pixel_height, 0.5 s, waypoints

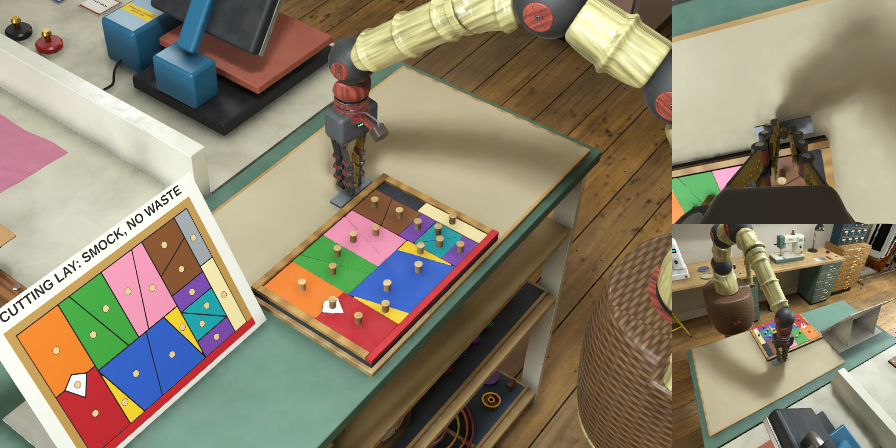R 23 1309 1484, 0 100 -1, 76 0 65, 12. Base. Camera 1354, 0 69 72, 100 1 0

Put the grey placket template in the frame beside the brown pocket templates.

R358159099500486500488 B500500500
